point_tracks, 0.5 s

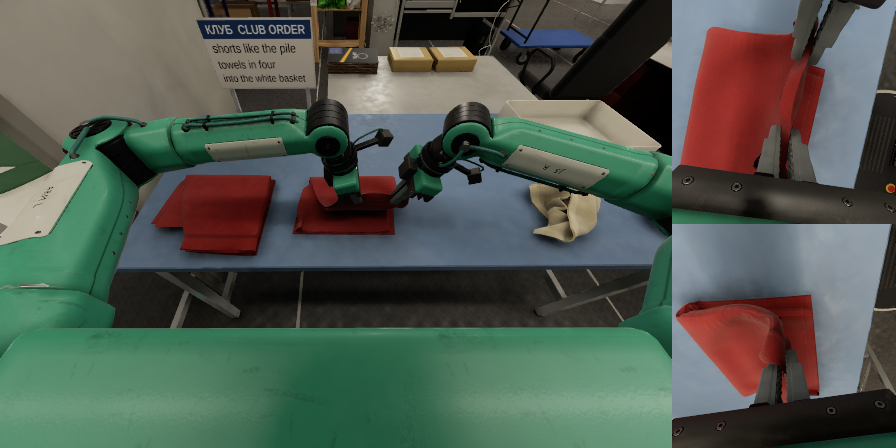R 148 -66 552, -34 44 83, -4 88 -48, 6. L 51 -69 553, 31 44 84, 5 88 -47, 9. Base. Head 0 55. Camera 528, 0 -57 -82
0: (428.6, 164.4, 0.452)
1: (394.5, 192.0, 0.558)
2: (395.5, 200.8, 0.545)
10: (341.8, 163.0, 0.452)
11: (356.3, 200.0, 0.546)
12: (355.2, 190.4, 0.560)
base: (0.000, 0.000, 0.000)
head: (-0.002, 0.959)

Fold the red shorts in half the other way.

0: (425.3, 191.0, 0.471)
1: (392.9, 214.9, 0.574)
2: (393.9, 223.0, 0.562)
10: (341.4, 189.1, 0.470)
11: (355.5, 221.8, 0.562)
12: (354.8, 213.4, 0.575)
